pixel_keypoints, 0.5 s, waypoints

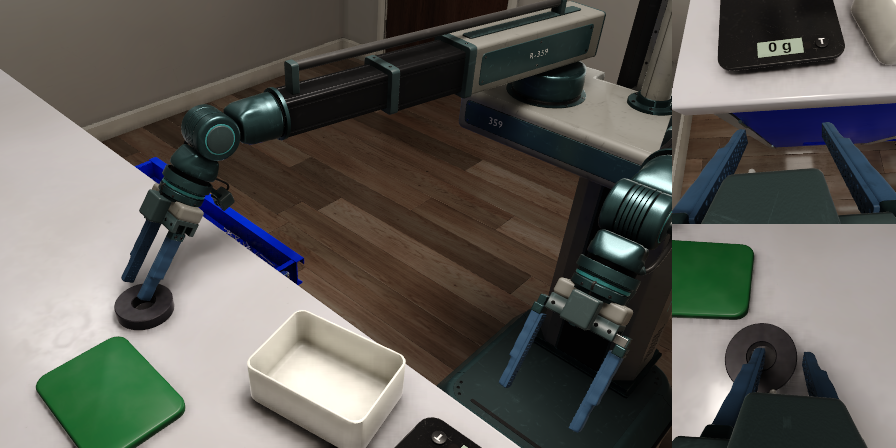R -281 83 905, -46 88 15, -65 -45 61, 40. L 242 204 745, -41 90 13, -72 -41 56, 80. Camera 634, 0 -81 -59

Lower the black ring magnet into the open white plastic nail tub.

R328489494311617506292584506 L751622500667723500744795500
